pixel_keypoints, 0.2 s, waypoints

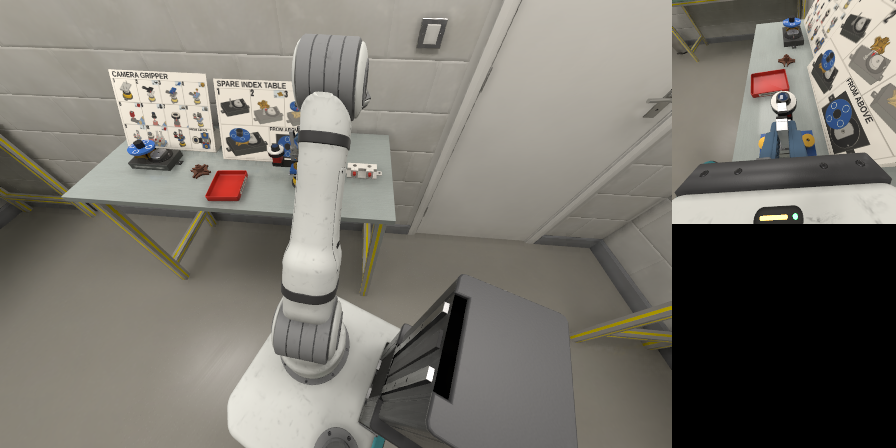R -121 -287 777, -78 32 53, 9 -79 61, 11. Base. Head -62 52. Camera 632, 0 -62 -79

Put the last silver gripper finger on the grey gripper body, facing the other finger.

R490347518462379520464374512 B500500500
